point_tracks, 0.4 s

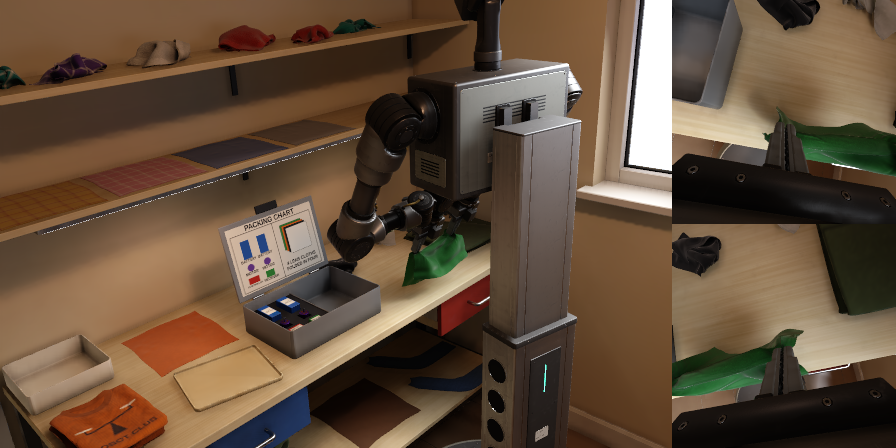R 373 20 2071, -24 74 63, 73 -30 62, 2. L 246 73 1963, -24 74 63, 73 -29 62, 2. Base. Camera 1746, -7 -93 -36
0: (463.7, 201.1, 1.996)
1: (448.1, 230.4, 2.065)
2: (452.3, 228.3, 2.078)
10: (427.9, 217.7, 1.887)
11: (417.4, 245.7, 1.970)
12: (412.8, 247.9, 1.956)
base: (0.000, 0.000, 0.000)

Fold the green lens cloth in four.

0: (463.7, 201.1, 1.996)
1: (448.0, 230.4, 2.064)
2: (452.4, 228.2, 2.079)
10: (427.9, 217.5, 1.887)
11: (417.4, 245.5, 1.970)
12: (412.7, 247.7, 1.956)
